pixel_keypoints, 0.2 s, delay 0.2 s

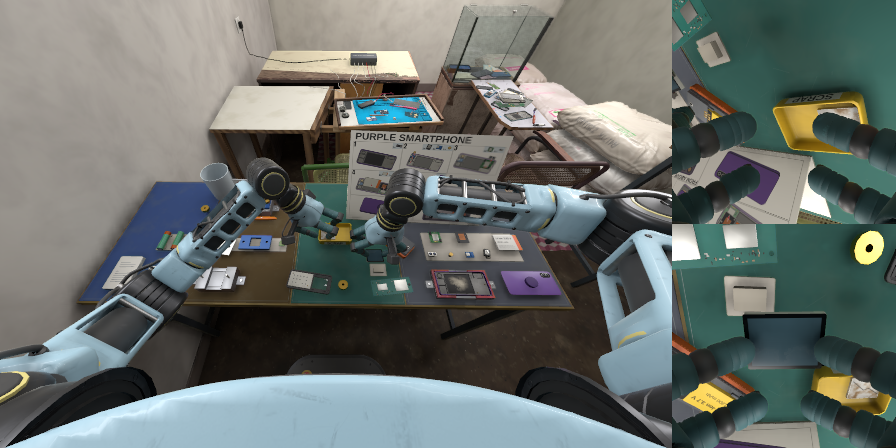R 96 68 583, -13 56 82, -99 -2 -14, 30, tips 19 -23 109, 19 24 109, -19 18 107, -19 -18 107. L -23 22 589, 49 50 71, -81 -4 59, 29, tips 19 23 109, 19 -22 109, -19 -22 109, -19 23 109. Base. Head 0 55. Camera 594, 0 -57 -82

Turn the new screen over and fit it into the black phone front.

R559495473533534465521529451t500503499i500496498m500501501r500499501 L451487488483525460498508460t500499500i500500500m500500500r500500500 B500500500
